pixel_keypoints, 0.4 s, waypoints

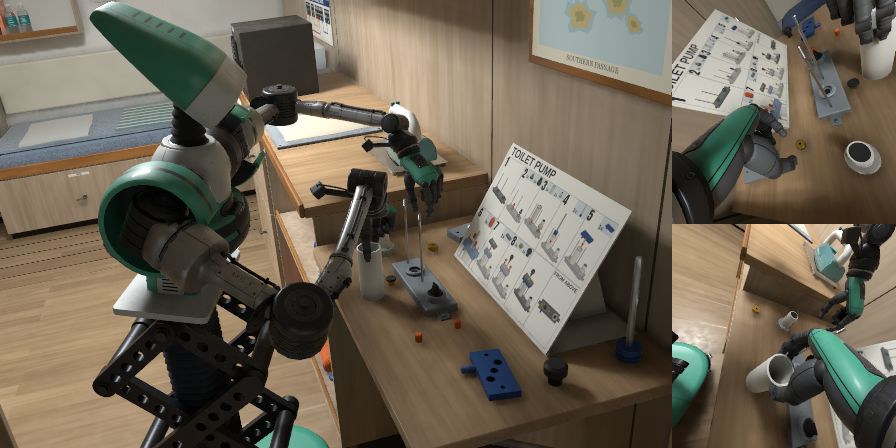R 73 52 1367, 5 90 44, 18 -44 88, 47, tips 15 14 125, 24 77 125, 6 76 126, -10 40 66, -22 39 60. L 210 -35 1551, 10 90 42, -55 -30 78, 20, tips 15 -23 124, 15 -72 125, 6 -44 74, -10 -40 66, -21 -39 60. Base. Camera 1550, -10 -90 -42

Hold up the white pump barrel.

R532458501531543505534526495t501520497i499491499m500492498r500500497l501500497 L582409500580475498588481502t500500500i500500500m500500500r500500499l500500500 B500500500
